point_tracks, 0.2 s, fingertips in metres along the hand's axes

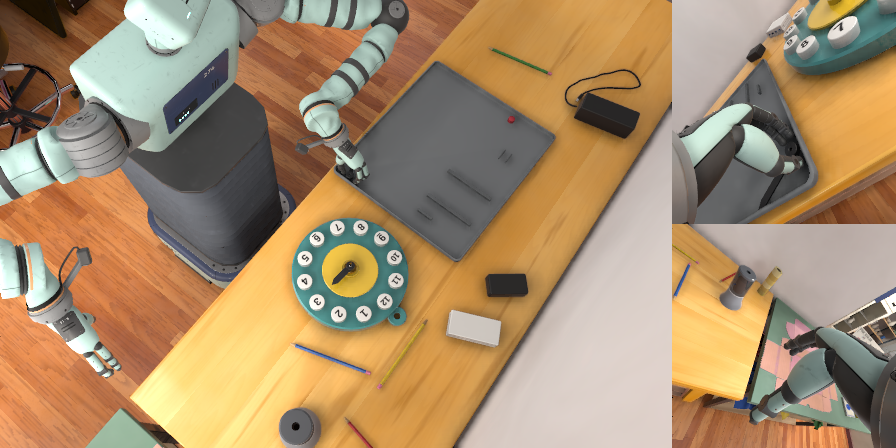R -402 205 926, 0 39 92, 54 78 -33, 81, tips 13 -10 103, 18 89 104, 3 90 105. L 36 -123 1335, -1 39 92, -85 -49 20, 25, tips 12 -21 105, 20 -58 106, 5 -58 105. Base. Camera 1198, 1 -39 -92
0: (69.8, 327.7, 0.816)
1: (90.2, 318.1, 0.943)
2: (113.3, 367.8, 0.910)
3 thumb: (0.013, -0.010, 0.103)
4 index: (0.018, 0.089, 0.104)
5 middle: (0.003, 0.090, 0.105)
10: (351.3, 148.2, 1.225)
11: (341.7, 169.1, 1.340)
12: (357.1, 177.7, 1.331)
13 thumb: (0.012, -0.021, 0.105)
14 index: (0.020, -0.058, 0.106)
15 middle: (0.005, -0.058, 0.105)
base: (0.000, 0.000, 0.000)

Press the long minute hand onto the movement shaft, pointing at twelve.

0: (69.9, 327.7, 0.816)
1: (90.3, 318.0, 0.943)
2: (113.4, 367.7, 0.910)
10: (351.0, 148.5, 1.226)
11: (341.5, 169.3, 1.341)
12: (356.8, 177.9, 1.332)
14 index: (0.020, -0.059, 0.106)
15 middle: (0.005, -0.058, 0.106)
